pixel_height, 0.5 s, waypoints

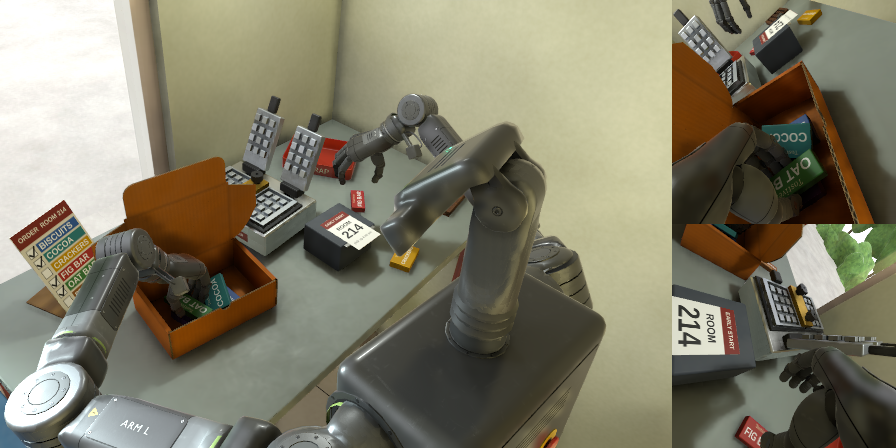R 115 749 1107, -2 98 20, -100 0 -9, 62, tips 15 8 124, 21 85 126, 4 85 125, -13 86 122, -28 88 110. L -217 831 757, 0 100 -1, -58 0 -81, 29, tips 15 -23 124, 21 -67 125, 4 -67 125, -12 -66 122, -27 -64 110. Base. Camera 870, 5 63 78, 100 -8 0

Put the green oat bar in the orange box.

R362165104504507500499t501500500i500500500r500500500l500500500 L189302039501500500486t500487497i500507498m500504499r500502500l500499500
